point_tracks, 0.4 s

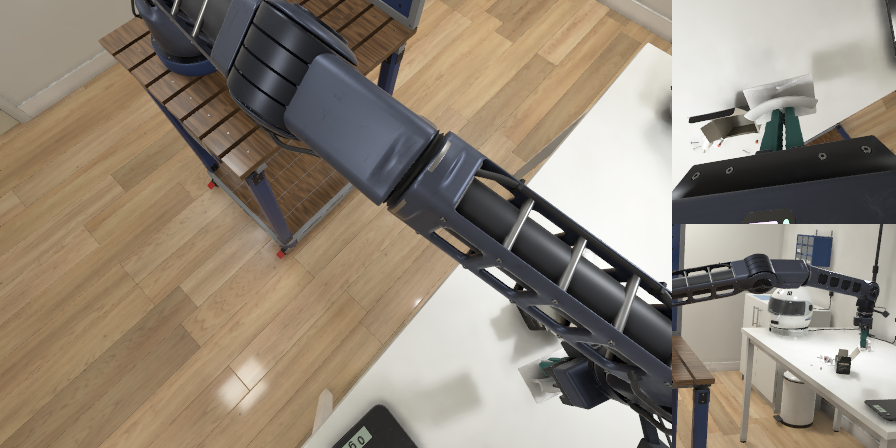R 348 229 506, 1 36 93, -93 34 -12, 6. Camera 719, 1 -31 -95
0: (612.4, 371.6, 0.394)
1: (559.0, 362.8, 0.508)
2: (545.3, 369.2, 0.505)

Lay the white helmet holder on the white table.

0: (566.1, 401.2, 0.431)
1: (522.1, 383.8, 0.546)
2: (512.1, 388.5, 0.543)
